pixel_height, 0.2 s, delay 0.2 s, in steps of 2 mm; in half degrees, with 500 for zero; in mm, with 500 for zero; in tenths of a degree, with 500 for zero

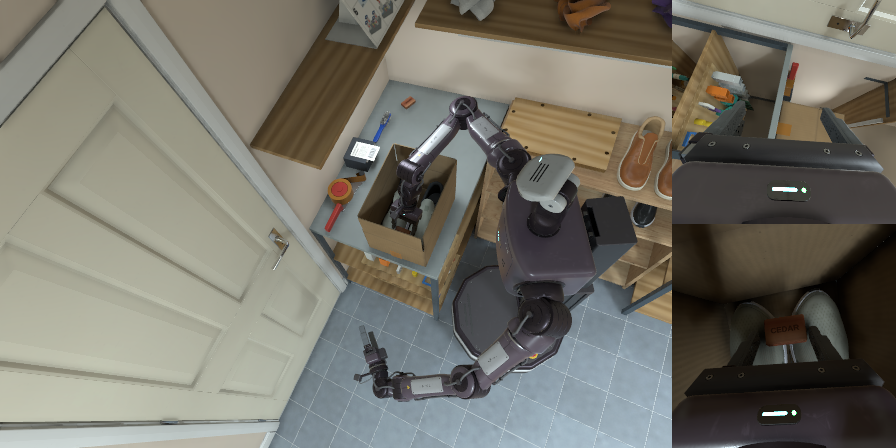R -76 1479 662, -20 93 -32, -84 0 54, 72. L -248 1576 294, -28 4 96, -13 -99 1, 110. Base. Camera 2394, -21 88 43, 97 23 0

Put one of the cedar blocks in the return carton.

R402226467500500500500 L366331409 B500500500
